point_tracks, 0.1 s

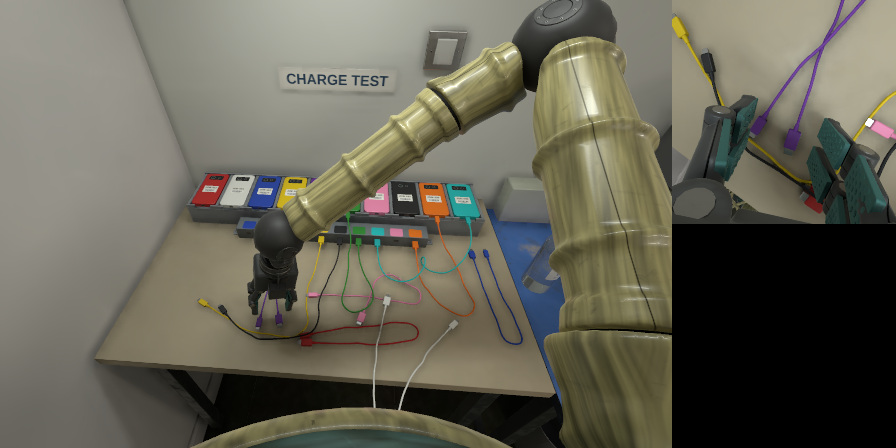R -144 168 726, -21 64 74, 95 -4 30, 60. Base. Camera 1495, 0 -71 -70
0: (274.2, 269.6, 0.637)
1: (251.9, 300.5, 0.714)
2: (288.4, 296.7, 0.738)
base: (0.000, 0.000, 0.000)

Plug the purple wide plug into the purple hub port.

0: (258.4, 269.1, 0.627)
1: (248.0, 300.8, 0.713)
2: (284.5, 293.3, 0.728)
